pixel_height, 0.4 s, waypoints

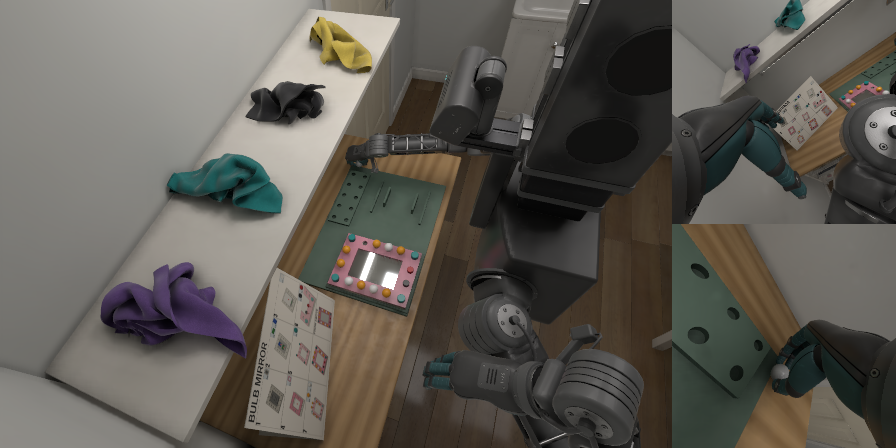R -40 1214 1077, 12 91 39, -96 0 28, 23, tips 15 26 124, 24 63 126, 6 64 125, -10 40 66. L 140 675 120, 0 100 0, 93 0 -36, 96, tips 15 12 123, 21 -106 124, 4 -106 125, -13 -107 122. Base. Camera 1250, -9 84 54, 99 11 0

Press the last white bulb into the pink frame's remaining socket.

R357160053499498500484t501509498i499496499m500495499r500500496
